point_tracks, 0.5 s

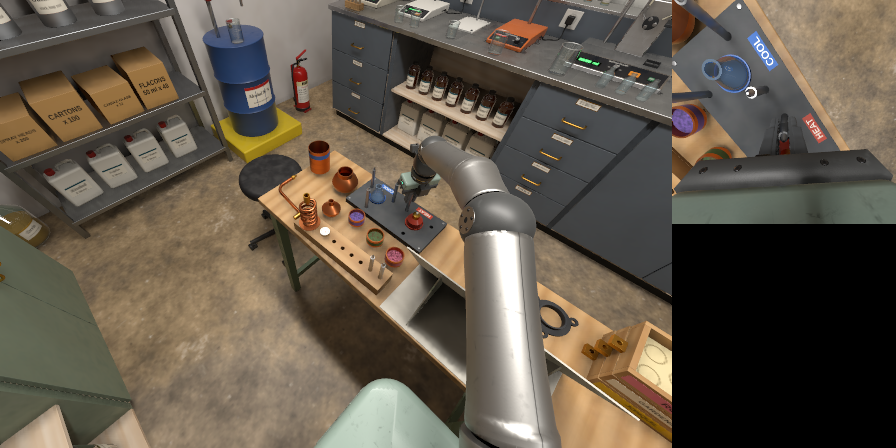R 245 -85 925, -4 47 88, 97 -21 15, 11. Base. Head 46 53. Camera 765, 0 -60 -80
0: (420.3, 174.8, 0.819)
1: (404.7, 198.2, 0.922)
2: (413.5, 196.4, 0.927)
base: (0.000, 0.000, 0.000)
head: (0.796, 0.921)

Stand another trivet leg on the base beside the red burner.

0: (420.1, 175.3, 0.820)
1: (402.6, 199.1, 0.923)
2: (415.3, 196.4, 0.930)
